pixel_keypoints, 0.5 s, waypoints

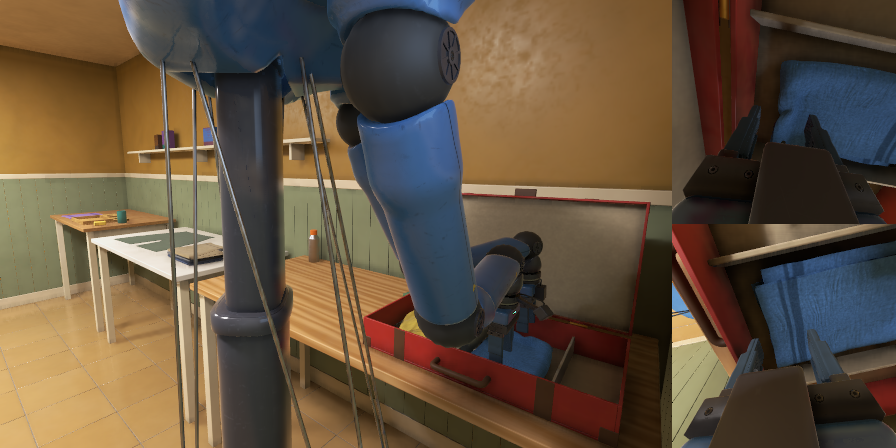R 386 300 827, 6 97 21, 67 -20 72, 60. L 531 276 986, 8 98 17, -66 18 -73, 60. Base. Camera 1308, 0 -99 -16

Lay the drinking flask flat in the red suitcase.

R666569482660653485671632486 L684541480682613485689594486 B500500500
